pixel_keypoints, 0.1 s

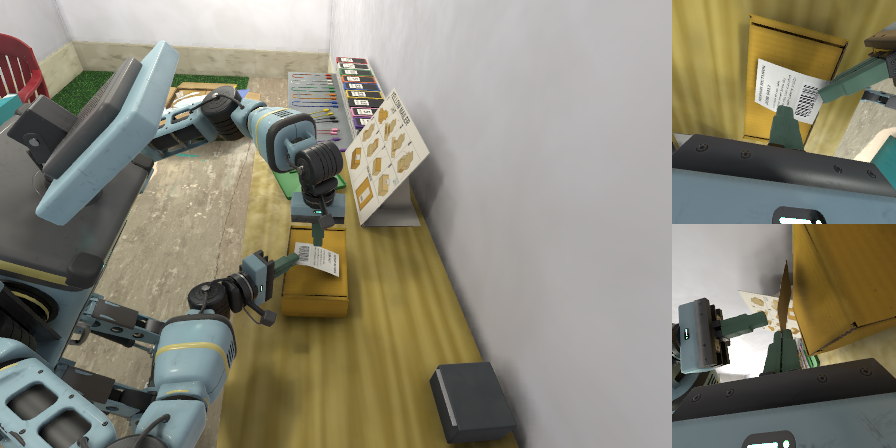R -98 81 796, 67 -36 64, -16 78 60, 0. L -41 37 804, -4 73 68, -100 -4 -2, 0. Base. Camera 1582, 7 -73 -68

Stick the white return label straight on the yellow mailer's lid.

R413588500456549503456554498 L483465504477524503489525503 B500500500
